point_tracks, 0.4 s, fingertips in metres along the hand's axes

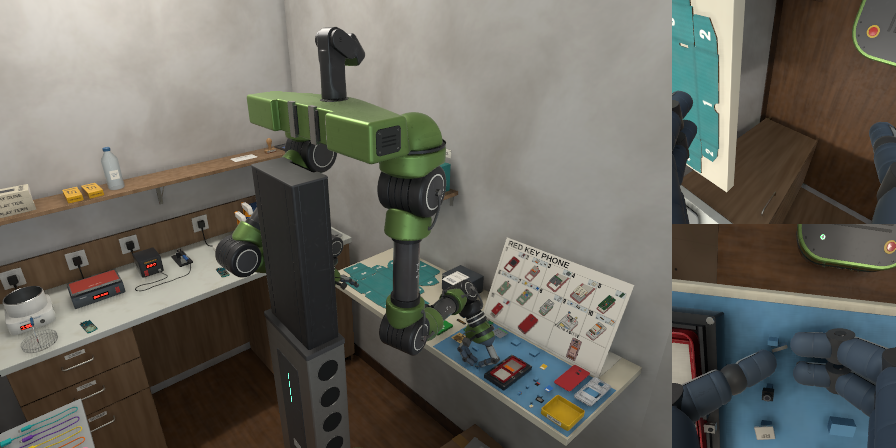R 445 445 1446, 1 95 30, -73 -19 66, 10, tips 0 -14 129, 12 13 131, -12 13 131. L 18 267 1648, 39 67 63, -64 69 -34, 126, tips 0 75 145, 12 -74 147, -12 -74 147. Base. Camera 1931, -6 -91 -41
0: (479.1, 330.4, 1.410)
1: (480.5, 366.0, 1.436)
2: (471.7, 362.2, 1.456)
3 thumb: (0.000, -0.014, 0.129)
4 index: (0.012, 0.013, 0.131)
5 middle: (-0.012, 0.013, 0.131)
10: (326.7, 277.5, 1.572)
11: (327.0, 312.7, 1.624)
12: (352.7, 282.4, 1.673)
13 thumb: (0.000, 0.075, 0.145)
14 index: (0.012, -0.074, 0.147)
15 middle: (-0.012, -0.074, 0.147)
base: (0.000, 0.000, 0.000)

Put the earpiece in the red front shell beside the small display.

0: (479.2, 330.7, 1.411)
1: (479.5, 365.7, 1.439)
2: (473.1, 362.9, 1.453)
3 thumb: (0.000, -0.009, 0.129)
4 index: (0.012, 0.008, 0.131)
5 middle: (-0.012, 0.008, 0.131)
10: (326.7, 277.5, 1.572)
11: (326.9, 312.7, 1.623)
12: (352.7, 282.4, 1.673)
